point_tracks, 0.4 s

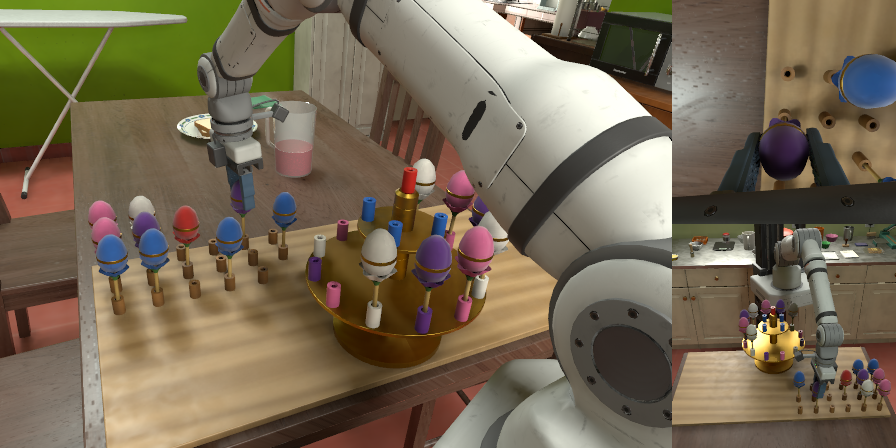R -170 -49 904, 2 84 54, 56 44 -70, 40. Base. Camera 535, 7 -87 -49
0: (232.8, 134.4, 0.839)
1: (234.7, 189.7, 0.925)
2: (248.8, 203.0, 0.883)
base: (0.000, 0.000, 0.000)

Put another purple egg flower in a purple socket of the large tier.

0: (231.6, 92.6, 0.804)
1: (234.2, 154.6, 0.888)
2: (247.5, 165.5, 0.850)
